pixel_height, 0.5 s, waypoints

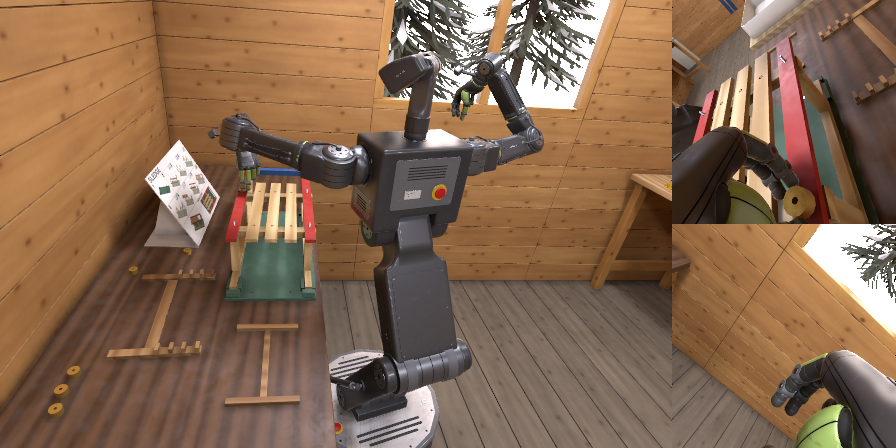R 495 353 1557, 0 100 0, -19 0 98, 34, tips 15 22 125, 24 71 126, 6 72 126, -10 40 66, -22 39 60. L -283 610 1345, 2 100 0, -35 1 94, 24, tips 17 -25 125, 24 -65 126, 7 -62 125, -10 -43 56, -22 -42 51. Base. Camera 831, 4 48 87, 100 -7 0

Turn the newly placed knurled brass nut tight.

R458114479500500500501t500500500i500500500m500500500r500500500l500500499 L243185221500500501508t498501500i500494500m500492500r500502506l501503507 B500500500
